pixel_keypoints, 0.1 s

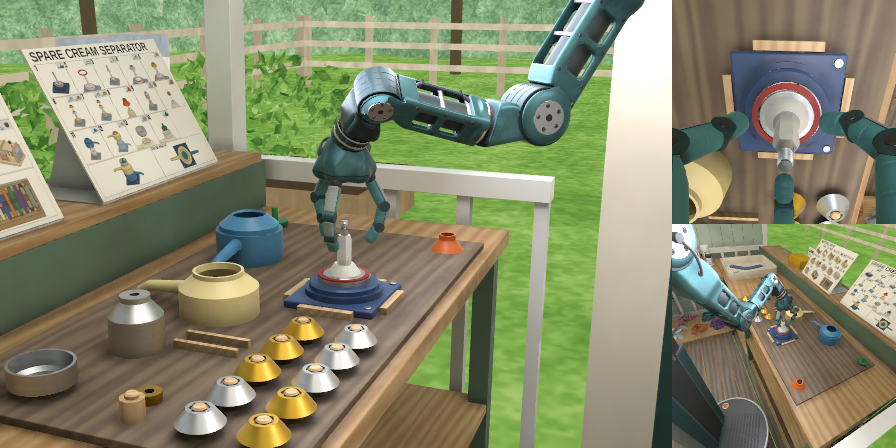R 12 17 1377, -2 96 29, 64 24 -73, 69, tips 0 -43 152, 37 21 153, -37 21 153. Base. Camera 491, 0 -97 -26

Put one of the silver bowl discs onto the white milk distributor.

R507375482485479483526497483t500499500i500500500m500500500 B500500500
